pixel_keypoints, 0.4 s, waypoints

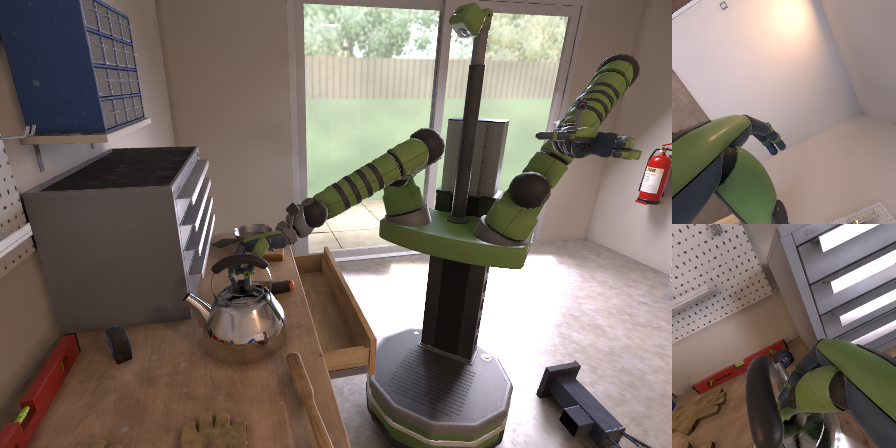R -211 136 869, -20 81 -54, -97 -9 23, 6, tips 17 27 147, 15 61 144, 6 35 77. L 456 -155 713, -81 13 -57, -58 -34 74, 118, tips 15 27 141, 23 -110 144, 6 -110 144. Camera 584, 1 -94 -35

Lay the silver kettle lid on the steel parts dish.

R424518499411584499404582498t499516499i502481493m501500495 L764375500703367500780387500
